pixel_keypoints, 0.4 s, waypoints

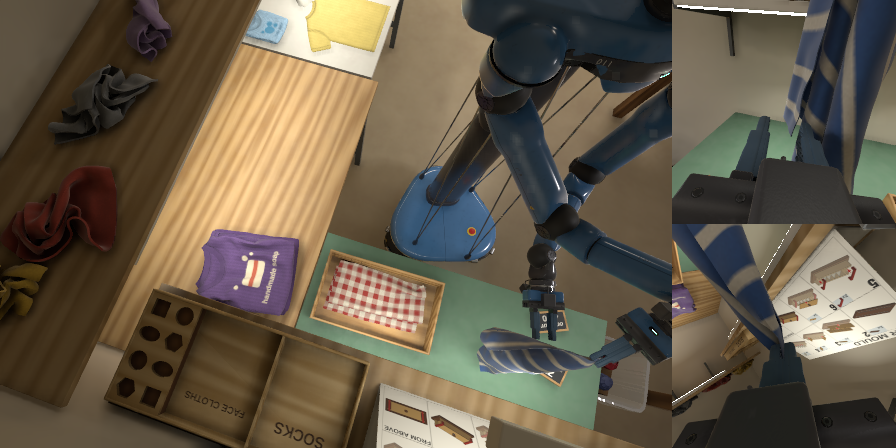R 532 274 753, -80 56 23, 34 73 -59, 3. L 582 312 1042, -8 98 -20, -99 -5 13, 32. Base. Camera 1398, 0 -27 -96

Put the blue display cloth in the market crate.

R819657500755690502765710497 L704605497696668498715671496 B500500500
